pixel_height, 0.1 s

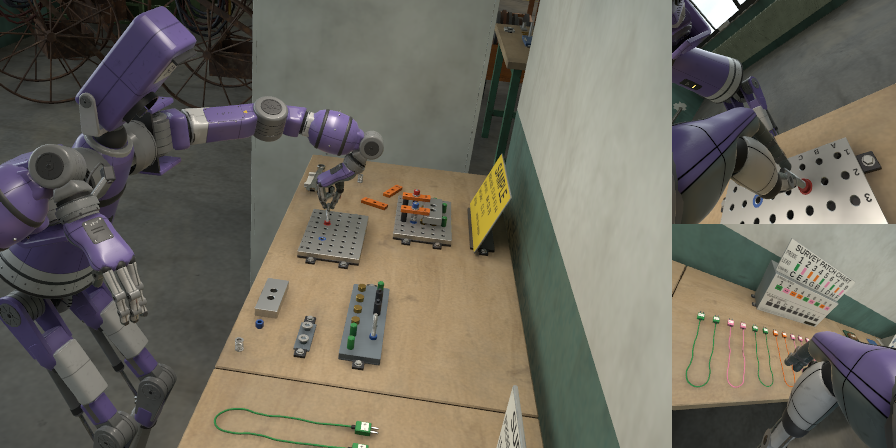R -307 636 872, 0 100 0, 76 0 -65, 96, tips 15 -12 123, 21 106 124, 4 106 125, -13 107 122. L 40 870 1694, 0 100 0, 99 0 10, 0, tips 16 -37 124, 16 -56 125, 7 -45 62, -10 -43 56. Base. Camera 954, 3 48 88, 100 -7 0

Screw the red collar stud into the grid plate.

R117295318t500500500 L328204084500479500500t500501500i500498500m500500500r500500500
